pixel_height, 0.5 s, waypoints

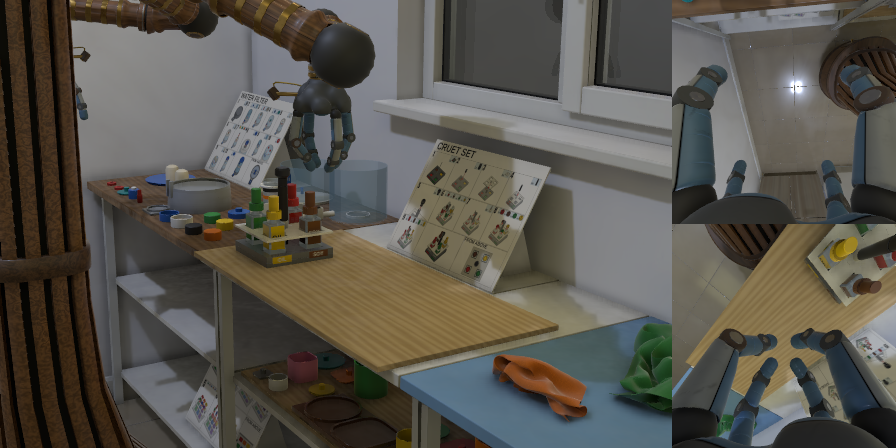R -29 416 2128, 0 100 1, 87 0 49, 34, tips 0 -27 179, 27 -1 179, 0 27 179, -27 0 179. L -772 388 2686, 0 100 0, 94 0 -33, 195, tips 0 110 179, 110 0 179, 0 -110 179, -110 0 179. Base. Camera 698, 0 25 97, 100 0 0

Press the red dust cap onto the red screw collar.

R322162280499500500501t500501500i500500500m500500500r499500499 L047111310 B500500500
